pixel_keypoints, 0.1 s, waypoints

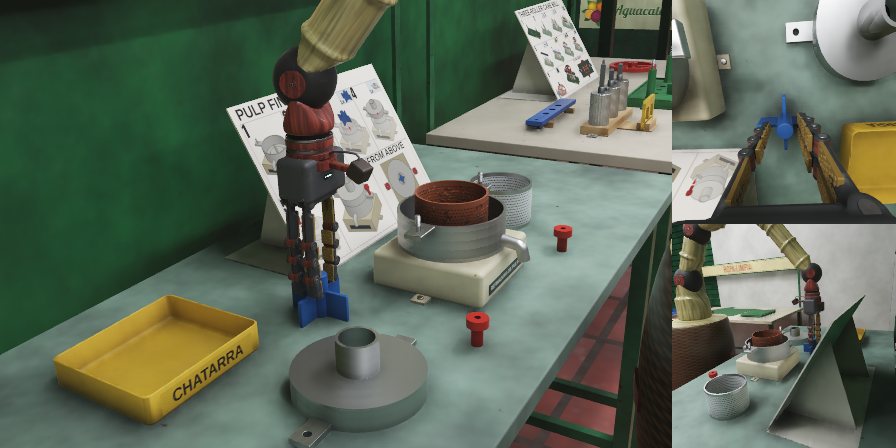R -24 71 1036, 5 93 37, -56 34 -76, 43. Base. Camera 510, -5 -93 -37

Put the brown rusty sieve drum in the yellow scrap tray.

R476449497493555498469581497 B500501500
